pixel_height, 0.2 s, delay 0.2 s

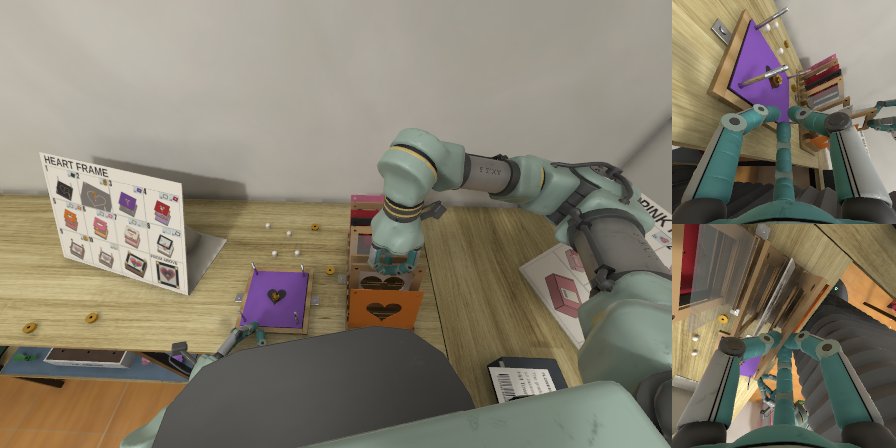R 104 468 282, 0 99 -10, -4 -10 -99, 0, tips 0 -11 145, 5 4 145, -5 4 145. L -182 616 207, 46 23 86, 1 -97 26, 11, tips 0 14 146, 11 -7 146, -12 -7 146. Base. Camera 670, 0 76 65, 100 0 0

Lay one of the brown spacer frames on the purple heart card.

R389238289500500500522t500522486i474485478m526484477 L266318051495500501502t500501501i501500500m499500500 B500500500
